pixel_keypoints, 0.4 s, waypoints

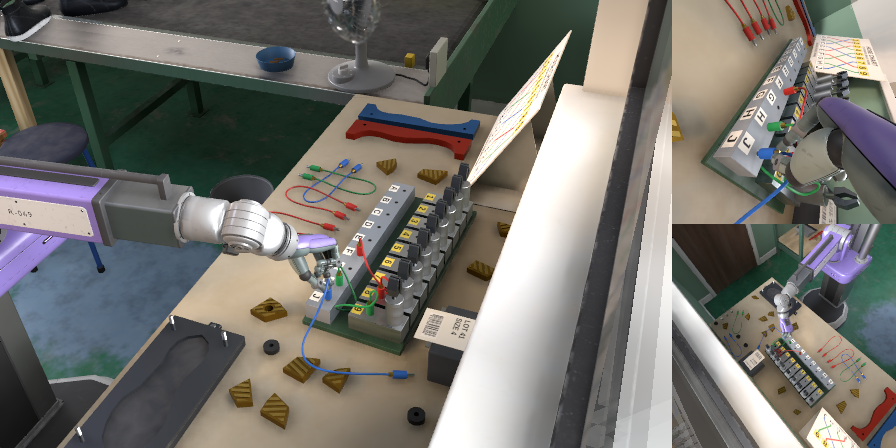R -19 111 1289, 40 84 37, 51 -54 67, 0, tips 16 43 121, 16 61 122, 6 36 82, -8 28 68, -16 31 58. Base. Camera 962, -4 -79 -61

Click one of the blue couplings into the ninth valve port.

R461516506486603506491593506t501517492i502485495m501499495r500499496l500500499 B500500500
